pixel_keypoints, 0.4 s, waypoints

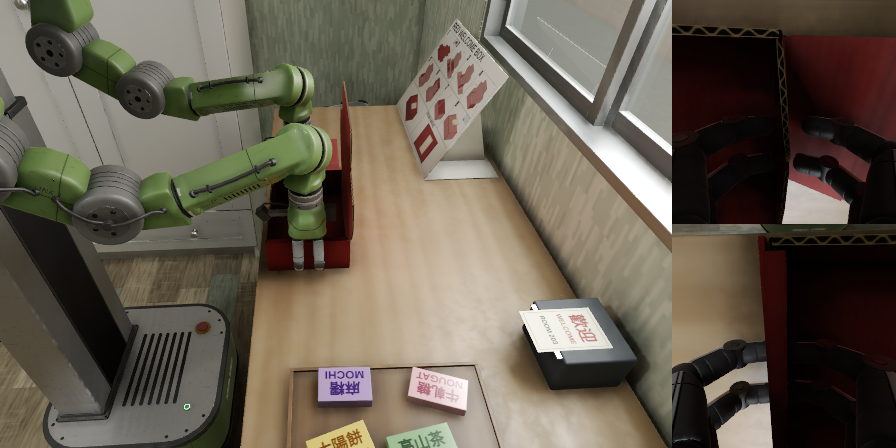R -52 72 883, 1 76 65, -6 -65 76, 6, tips 19 -13 128, 18 9 124, -18 8 126, -18 -14 124. L -63 -88 1064, 11 75 65, -6 -64 76, 21, tips 18 21 131, 18 -16 130, -18 -16 131, -18 16 131. Base. Camera 646, 0 -76 -65

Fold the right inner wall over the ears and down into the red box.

R470486505473560507473551502t500511494i500490496m500490497r500508497 L471326473472394470472405473t500495500m500499500r500500500 B500500501
